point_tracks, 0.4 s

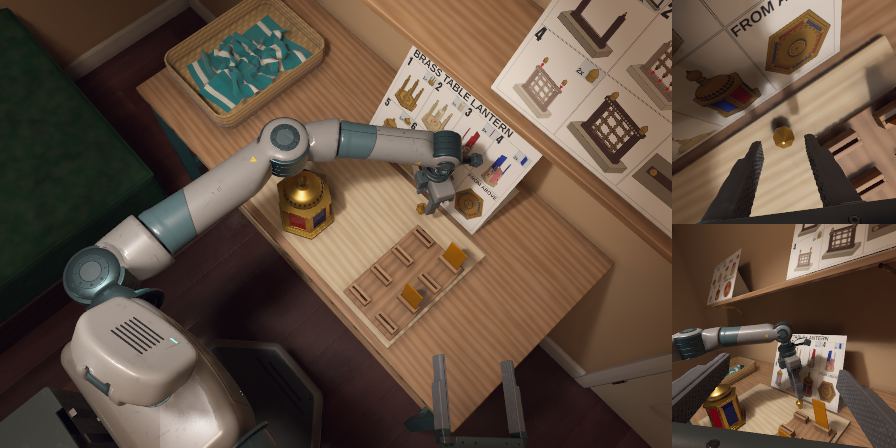R 239 244 945, 0 -90 43, 93 16 33, 128. L 230 -61 1397, 0 37 93, 29 89 -35, 50. Base. Camera 2166, 0 -37 -93
0: (481.1, 438.5, 0.893)
1: (435.8, 361.0, 0.920)
2: (508.3, 367.2, 0.969)
10: (432.9, 178.5, 1.285)
11: (429.7, 211.3, 1.385)
12: (420.3, 187.3, 1.409)
base: (0.000, 0.000, 0.000)

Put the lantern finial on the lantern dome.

0: (481.2, 438.6, 0.893)
1: (435.9, 361.1, 0.921)
2: (508.4, 367.2, 0.969)
10: (428.8, 186.3, 1.326)
11: (426.4, 218.5, 1.424)
12: (416.6, 193.4, 1.450)
